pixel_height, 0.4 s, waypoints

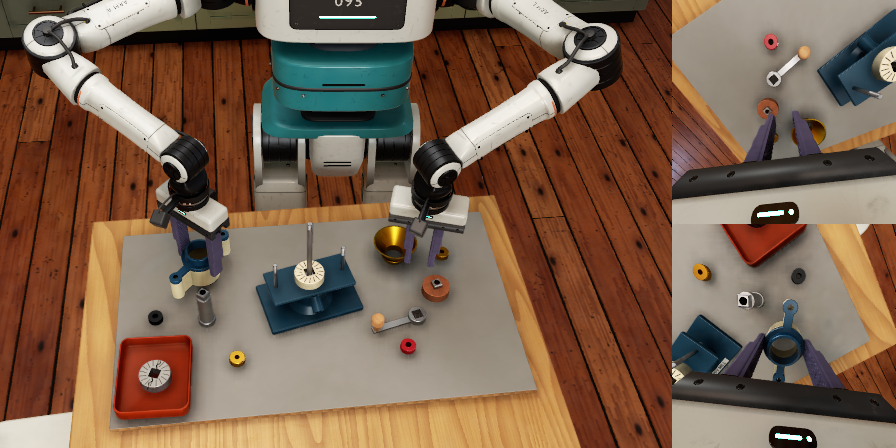R -218 1171 936, 0 100 0, -81 0 58, 68. L 190 1134 922, 1 100 8, -98 0 19, 31. Base. Camera 1254, 2 75 66, 100 -3 0

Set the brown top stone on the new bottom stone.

R199257085500500500490 L436269077492445499500 B500500500
